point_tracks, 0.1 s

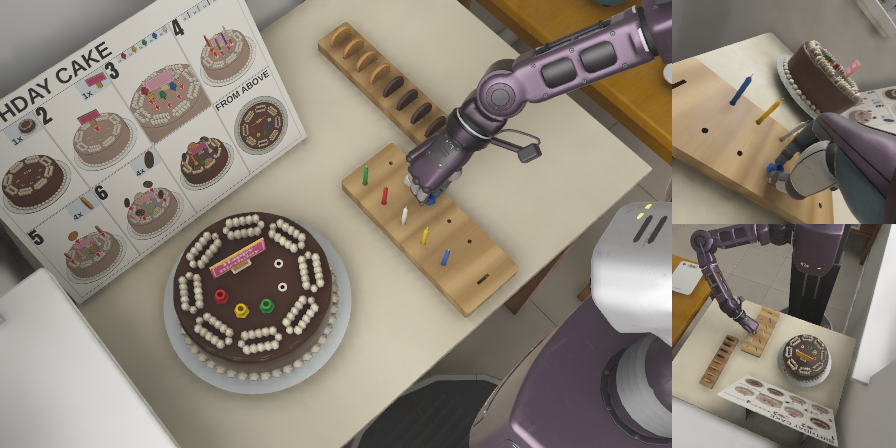R 137 -41 1052, -2 41 91, -82 51 -25, 1, tips 13 29 104, 14 49 105, 5 37 55, -8 34 49, -18 34 44. Base. Camera 991, -1 -40 -92
0: (442.7, 153.7, 0.943)
1: (435.3, 191.3, 1.055)
2: (423.6, 198.6, 1.050)
3: (0.013, 0.029, 0.104)
4: (0.014, 0.049, 0.105)
5: (0.005, 0.037, 0.055)
6: (-0.008, 0.034, 0.049)
7: (-0.018, 0.034, 0.044)
base: (0.000, 0.000, 0.000)

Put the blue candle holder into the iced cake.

0: (444.0, 147.3, 0.920)
1: (435.9, 186.7, 1.032)
2: (424.8, 193.9, 1.027)
3: (0.014, 0.041, 0.100)
4: (0.015, 0.038, 0.101)
5: (0.005, 0.037, 0.054)
7: (-0.018, 0.034, 0.043)
